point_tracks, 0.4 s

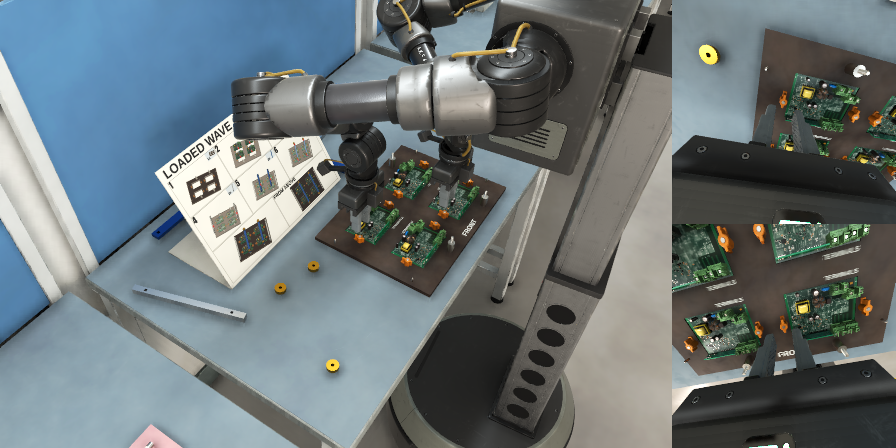R 256 -61 1396, 1 69 73, 56 -61 56, 24. L 55 -6 1345, 1 69 73, 57 -60 56, 24. Base. Camera 1049, -1 -69 -73
0: (452.8, 156.5, 1.309)
1: (441.7, 202.0, 1.384)
2: (450.5, 190.9, 1.409)
10: (360.7, 180.4, 1.258)
11: (365.1, 214.4, 1.357)
12: (354.2, 226.4, 1.333)
base: (0.000, 0.000, 0.000)

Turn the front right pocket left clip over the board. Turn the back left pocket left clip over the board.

0: (451.5, 164.8, 1.326)
1: (440.7, 209.3, 1.401)
2: (449.3, 198.2, 1.426)
10: (360.1, 189.6, 1.275)
11: (364.5, 222.5, 1.375)
12: (353.8, 234.6, 1.350)
